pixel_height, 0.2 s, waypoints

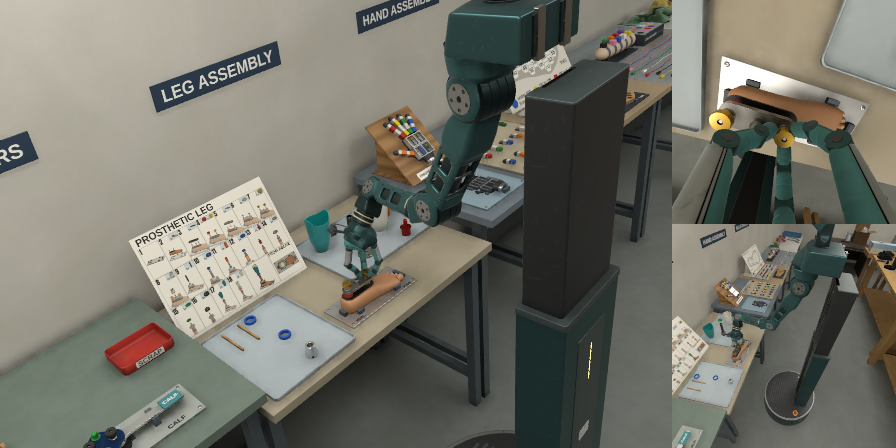R -57 1018 1479, 0 100 0, 85 1 52, 20, tips 0 -18 153, 16 9 154, -16 9 153. Base. Camera 1119, -7 50 86, 99 14 0

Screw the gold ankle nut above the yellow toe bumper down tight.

R363269102500500500499t500530479i462478464m537478466 B500500500
